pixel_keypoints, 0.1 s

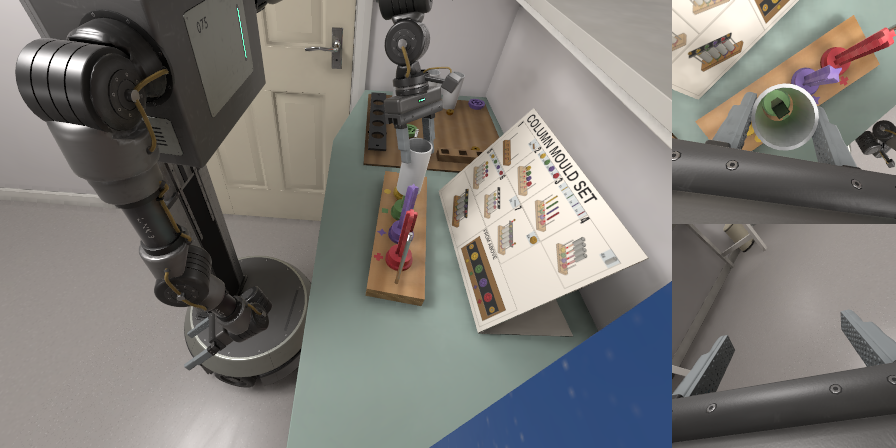R -395 340 894, -82 57 -5, -33 -39 86, 110. L 173 -152 692, 20 87 46, -84 39 -37, 55. Base. Camera 1487, 2 -67 -74

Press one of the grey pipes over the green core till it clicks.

R392645500 L571328542566419541588405535 B500500500
